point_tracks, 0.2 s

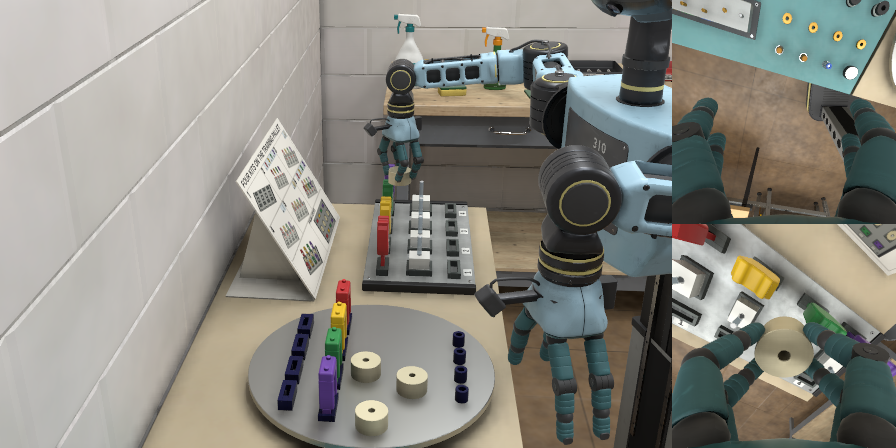R 146 -120 1860, 2 91 41, -47 -35 81, 32, tips 19 -24 131, 19 24 131, -19 25 131, -19 -25 131. L 227 168 838, 2 91 42, -16 -41 90, 112, tips 19 66 131, 19 -66 131, -19 -66 131, -19 66 131. Base. Camera 843, -2 -91 -42
0: (399.6, 120.0, 1.811)
1: (404.9, 173.9, 1.839)
2: (392.7, 167.2, 1.881)
3: (0.019, -0.024, 0.131)
4: (0.019, 0.024, 0.131)
5: (-0.019, 0.025, 0.131)
6: (-0.019, -0.025, 0.131)
10: (566.4, 284.1, 0.787)
11: (530.4, 350.8, 0.897)
12: (582.6, 426.4, 0.778)
13: (0.019, 0.066, 0.131)
14: (0.019, -0.066, 0.131)
15: (-0.019, -0.066, 0.131)
16: (-0.019, 0.066, 0.131)
base: (0.000, 0.000, 0.000)

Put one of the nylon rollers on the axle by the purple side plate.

0: (411.3, 114.8, 1.883)
1: (414.3, 165.7, 1.918)
2: (406.3, 161.0, 1.948)
3: (0.019, -0.012, 0.127)
4: (0.019, 0.005, 0.124)
5: (-0.019, 0.005, 0.125)
6: (-0.019, -0.006, 0.125)
10: (566.5, 283.9, 0.787)
11: (530.5, 350.8, 0.897)
12: (582.9, 426.3, 0.778)
